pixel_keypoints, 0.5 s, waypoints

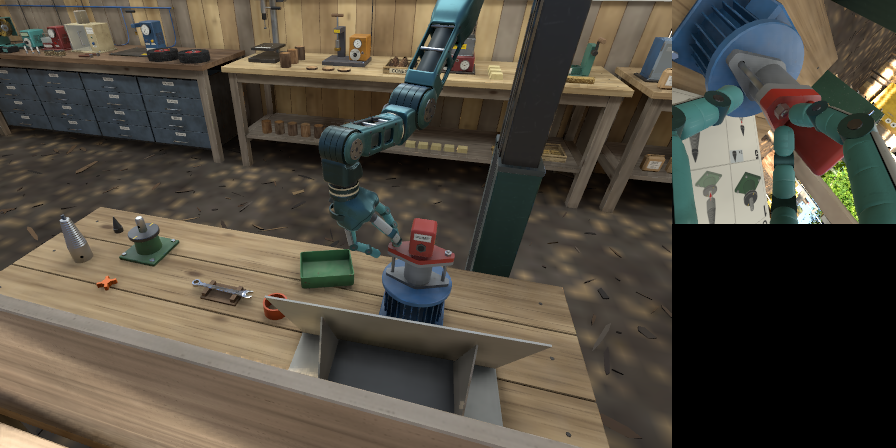R 119 33 801, 70 57 43, 72 -60 -36, 33, tips 0 -47 153, 12 7 152, -12 7 152. Base. Camera 692, -1 -83 -56

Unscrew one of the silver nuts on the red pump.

R537443593551522529562516492t500500500i500500500m500500499 B500500500
